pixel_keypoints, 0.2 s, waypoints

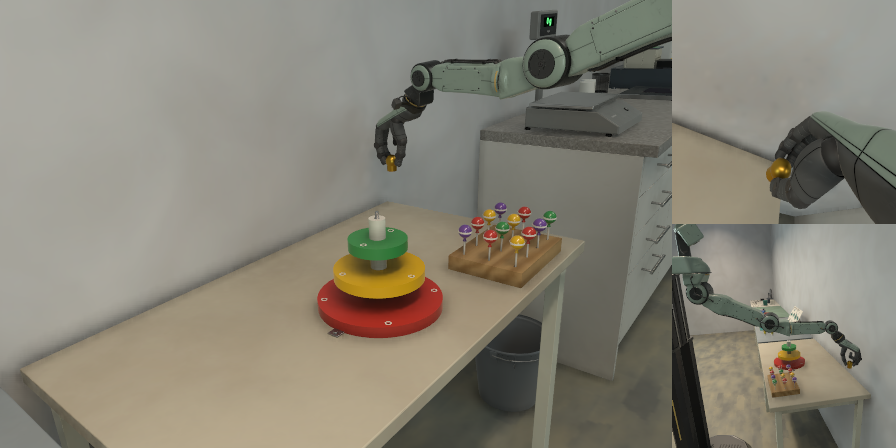R 158 -182 1554, 6 94 35, -57 -25 78, 25, tips 19 33 148, 31 78 150, 8 77 149, -13 52 67. Camera 547, -6 -94 -35

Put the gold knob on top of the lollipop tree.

R554327495558392499551390492t502517495i498489497m500493497r500500500
